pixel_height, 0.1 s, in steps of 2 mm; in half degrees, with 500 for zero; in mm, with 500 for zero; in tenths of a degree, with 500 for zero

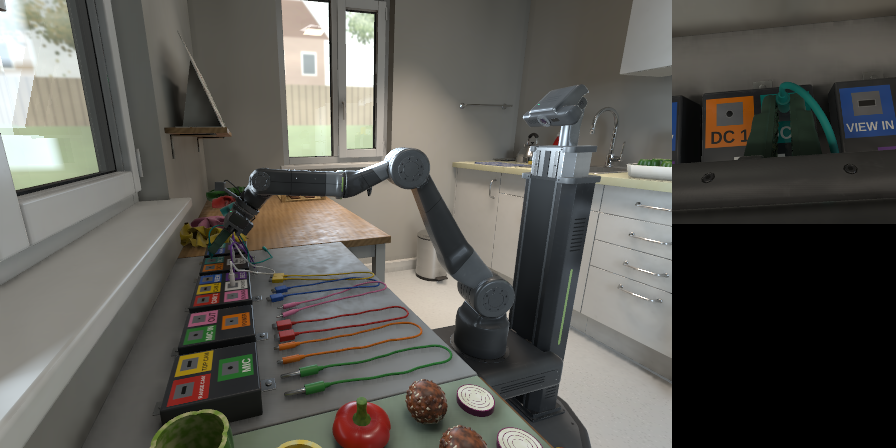R -333 276 840, -64 75 -19, -28 0 96, 9. Base. Camera 1103, 0 25 97, 100 2 0

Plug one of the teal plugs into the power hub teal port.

R213249411500500500491 B500500500
